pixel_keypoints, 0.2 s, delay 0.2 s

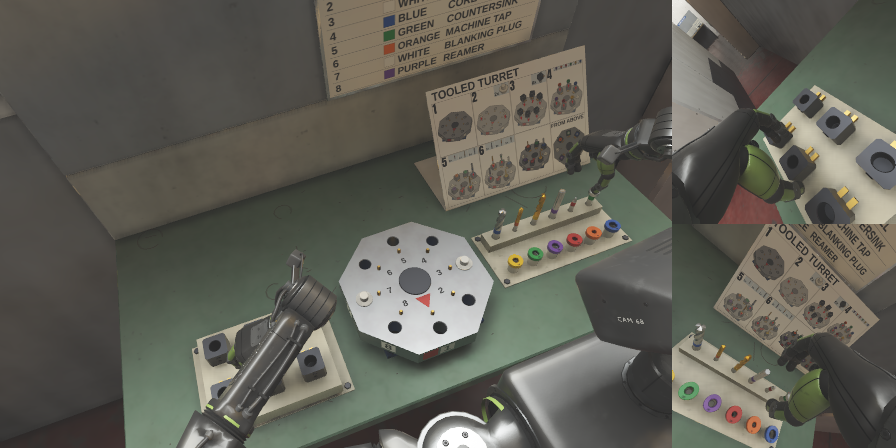R 509 -95 951, 10 63 77, -34 -71 62, 48, tips 15 15 124, 24 78 125, 6 78 125, -10 40 66, -22 39 59. L -124 241 848, 10 62 78, 99 -15 -1, 63, tips 15 -8 124, 24 -86 126, 6 -86 125, -10 -41 66, -22 -39 60. Base. Camera 929, -10 -62 -78

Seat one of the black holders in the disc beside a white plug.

R767362500758446500735414500t500500500i500500500m500500500r500500500l501500500 L372695491414724498372746486t500500500i500501499m500500500r500500500l500500500 B500500500
